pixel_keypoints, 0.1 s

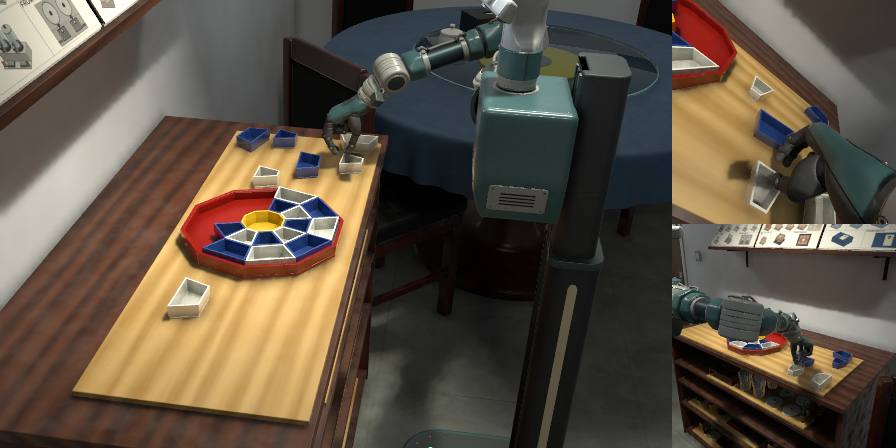R 14 -180 2093, -3 87 50, -99 -11 12, 14, tips 15 32 124, 23 62 125, 6 62 125, -10 40 66, -22 39 60. Base. Camera 944, 3 -87 -49

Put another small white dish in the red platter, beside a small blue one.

R507319500511389501500388500t500500500i500500500m500500500r500500499l500500500 B500500500
